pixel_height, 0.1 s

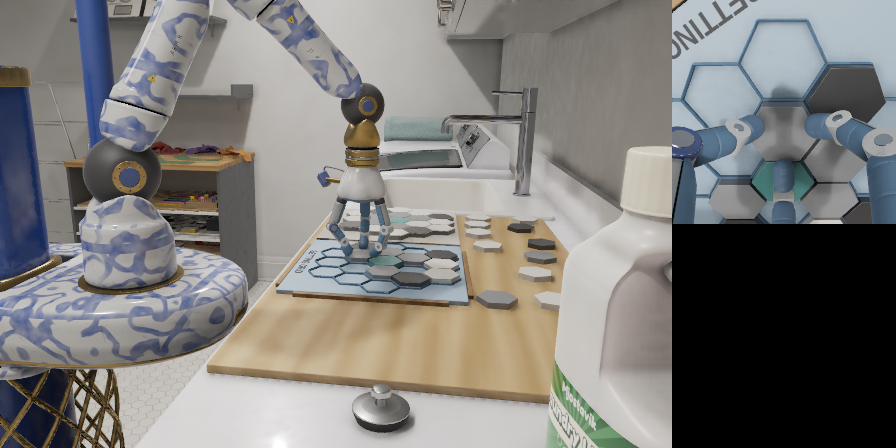R 47 284 975, 1 100 1, 94 -1 34, 37, tips 0 -25 146, 23 13 146, -23 13 146. Base. Camera 328, 0 24 97, 100 0 0

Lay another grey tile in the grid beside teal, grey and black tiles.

R360245045500500500513t500492501i506504501m494504501 B500500500
